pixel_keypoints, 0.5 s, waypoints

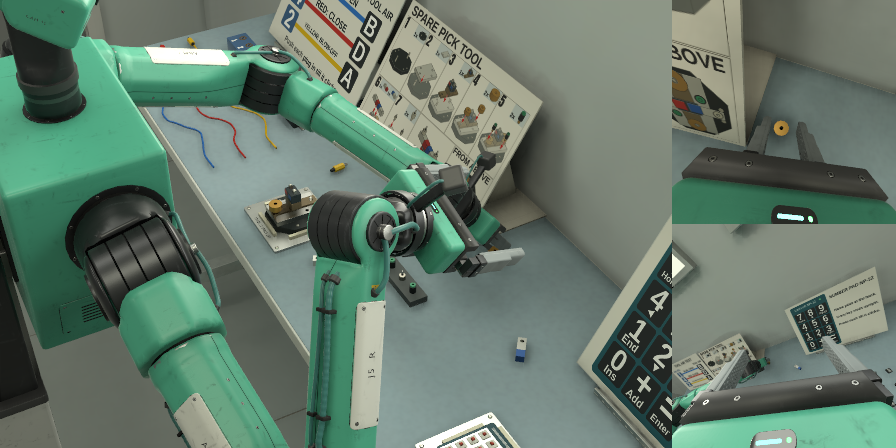R 169 -10 1204, 73 -6 68, 47 78 -42, 110. L 276 25 1833, 53 37 76, 56 52 -65, 38. Base. Camera 2125, -2 -77 -64

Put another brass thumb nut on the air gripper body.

R575495500616422500676552500 L625498513666550511646523512
